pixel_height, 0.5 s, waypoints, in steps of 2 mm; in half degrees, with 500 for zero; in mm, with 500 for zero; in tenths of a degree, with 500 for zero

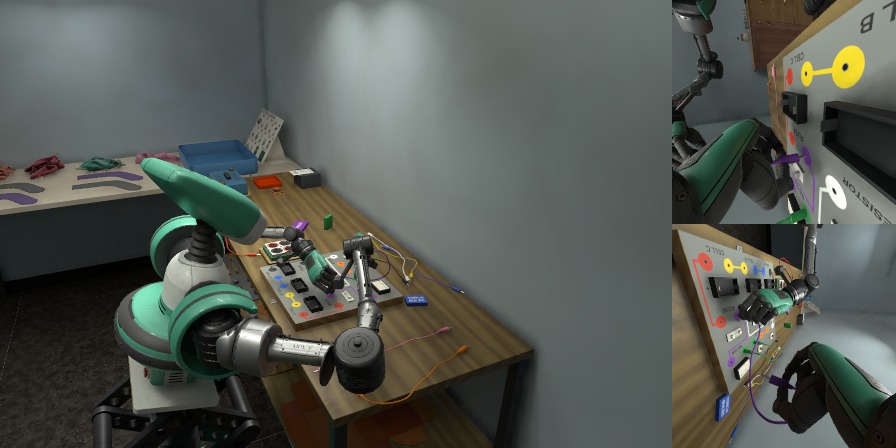R 99 663 1208, 60 64 48, -62 -1 78, 0, tips 19 35 106, 19 56 108, 6 45 62, -10 44 55, -22 42 50. L 3 809 1300, 76 65 -1, 1 0 100, 0, tips 16 -35 106, 19 -55 107, 7 -45 63, -10 -42 56, -22 -42 51. Base. Camera 1667, 0 41 91, 100 0 0

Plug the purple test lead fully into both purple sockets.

R369262502500500500499t501507496i501493496m500499500r500500500l501499501 L334291423500500500499t504482490i503516489m500500500r500500500l500500501
